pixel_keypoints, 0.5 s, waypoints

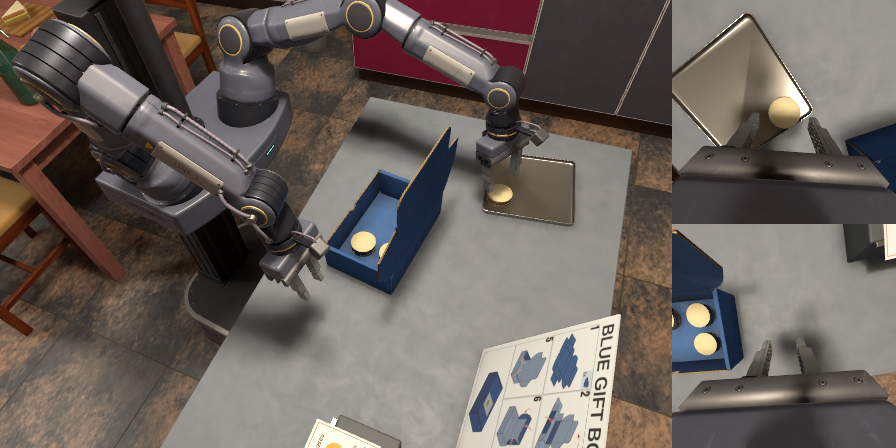R -47 111 889, 30 67 68, -52 71 -47, 35. L 375 -104 1088, 21 72 67, -83 49 -27, 70. Base. Camera 1759, -10 -60 -79

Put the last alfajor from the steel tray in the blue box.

R450525500 L661384530647461529673435526 B500500500
